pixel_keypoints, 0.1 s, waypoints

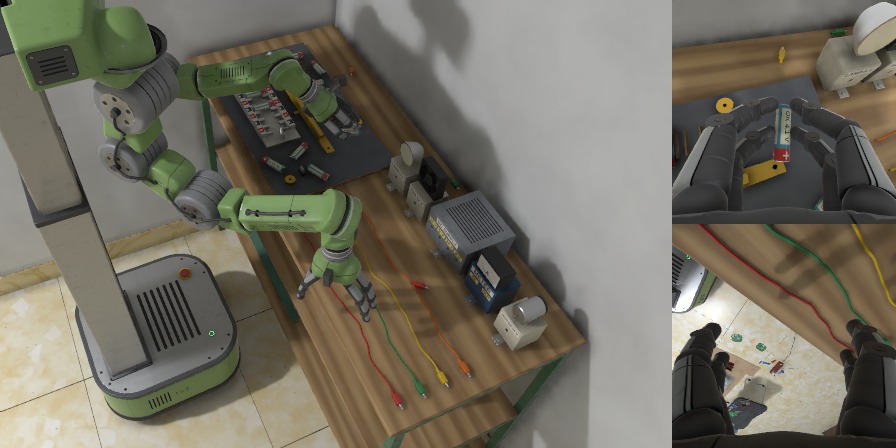R 1 156 1298, 0 69 72, 92 28 -26, 126, tips 18 -74 147, 18 74 147, -18 74 147, -18 -74 147. L 39 -254 1618, 65 43 62, 16 72 -67, 11, tips 18 13 147, 18 -14 146, -18 -16 147, -18 14 147. Base. Camera 1206, 6 -62 -78

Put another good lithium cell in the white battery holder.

R500554500468594501532626501 L460306506494350505490337509i500501500m500509497r500493497 B500500500
